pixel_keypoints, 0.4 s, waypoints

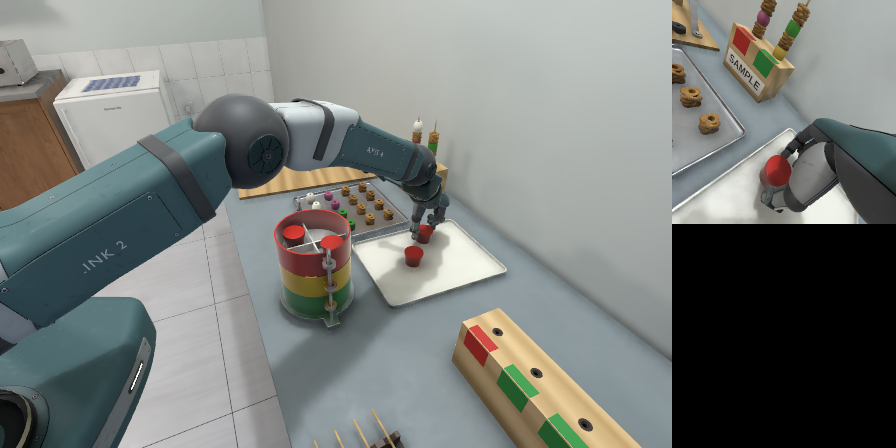R 210 13 824, -7 80 60, 80 -32 51, 30, tips 15 15 124, 15 78 125, 6 43 74. Base. Camera 1382, -2 -81 -58

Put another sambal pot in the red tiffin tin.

R599442500581511503593503497t500505500i500495500m500500500 B500500500
